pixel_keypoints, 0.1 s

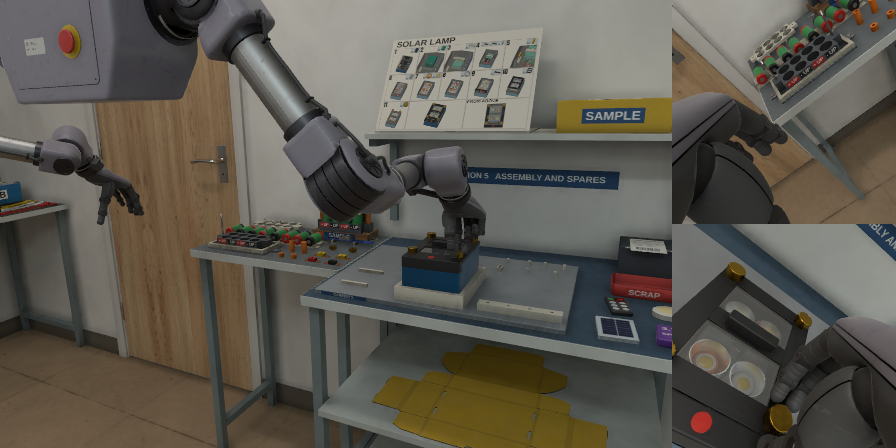R 264 58 1107, 4 97 23, 54 -21 81, 27, tips 15 26 124, 22 67 125, 5 68 125, -11 40 66, -27 37 59. L -569 -23 1337, 3 97 23, -48 22 -85, 96, tips 15 12 123, 26 -105 124, 5 -106 125, -16 -106 122, -40 -102 103. Base. Camera 451, -3 -97 -23

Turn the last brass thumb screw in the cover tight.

R621457499621542496619533503t500500500i500500500m500500500r500500500l500500500 L279418500266493500303479500t500500500 B500500500
